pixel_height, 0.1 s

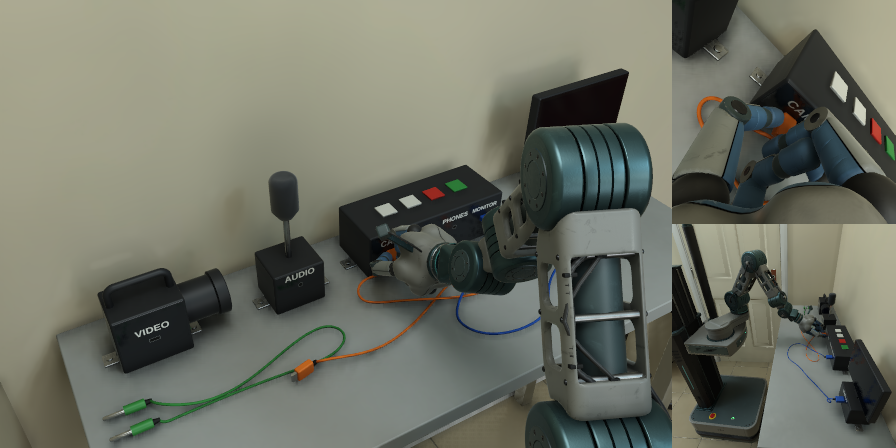R 86 731 877, -38 54 75, 89 -2 46, 14, tips 0 -13 154, -16 0 126, 0 20 159, 22 0 95. Base. Camera 785, -1 60 80, 100 2 0

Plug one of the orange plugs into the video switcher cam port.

R394255053502500501486t500521487i514500517m500465478r501500503 B500500500
